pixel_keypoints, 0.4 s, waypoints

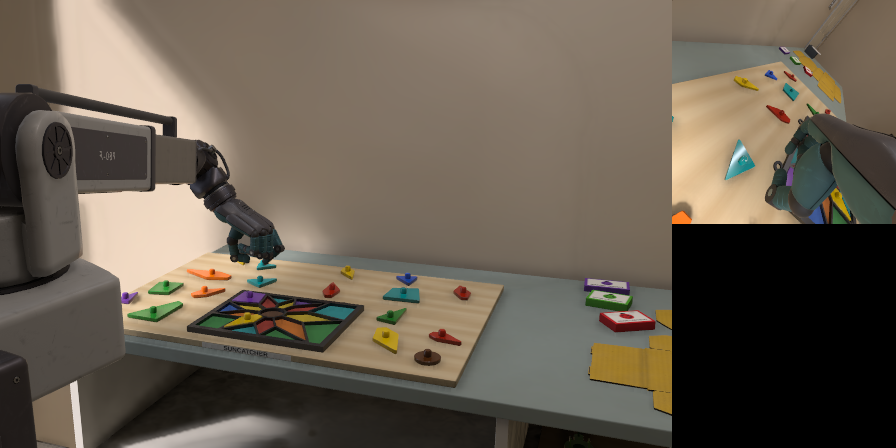R -155 81 1431, 0 97 23, 97 6 -25, 9, tips 18 28 104, 18 68 105, 7 35 84, -8 31 78, -18 32 69. Base. Camera 489, 0 -97 -24

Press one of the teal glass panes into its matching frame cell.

R426460601420542595435541603t500499500i501499500m500501502r500500500l500500501 B500500500
